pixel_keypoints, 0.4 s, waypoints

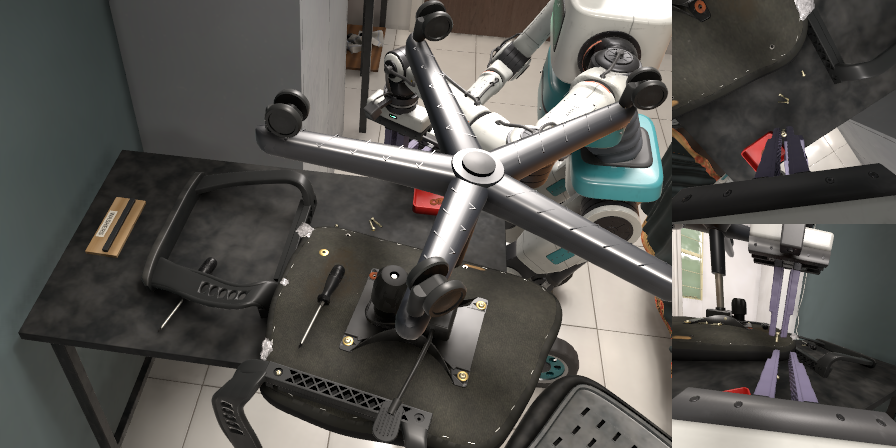R 131 -115 1536, -62 55 -56, -79 -45 42, 18. L 123 -117 1476, -2 70 71, -81 -43 40, 11. Base. Camera 1845, 2 -70 -72

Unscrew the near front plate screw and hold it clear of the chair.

R587382500 L563336521553399519562406521 B500500500
